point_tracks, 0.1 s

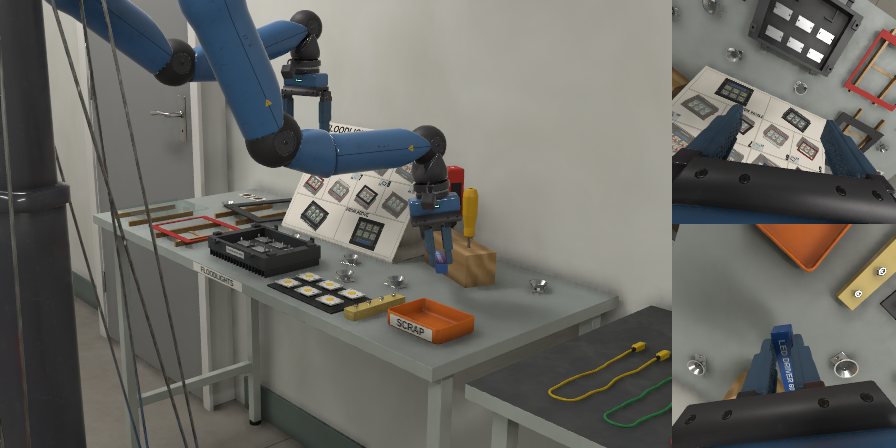R 204 66 1595, 14 97 20, -99 14 4, 22. L -69 -224 1882, 0 97 26, -82 -15 56, 94. Base. Camera 557, 0 -97 -26
0: (432.1, 196.9, 1.571)
1: (449.9, 255.4, 1.594)
2: (428.8, 258.3, 1.595)
10: (304.7, 73.0, 1.851)
11: (285.7, 123.7, 1.913)
12: (325.1, 127.9, 1.850)
base: (0.000, 0.000, 0.000)

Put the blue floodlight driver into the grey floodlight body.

0: (404.0, 187.4, 1.593)
1: (419.8, 245.0, 1.619)
2: (404.9, 248.0, 1.614)
10: (304.9, 73.1, 1.851)
11: (285.9, 123.8, 1.913)
12: (325.3, 127.9, 1.850)
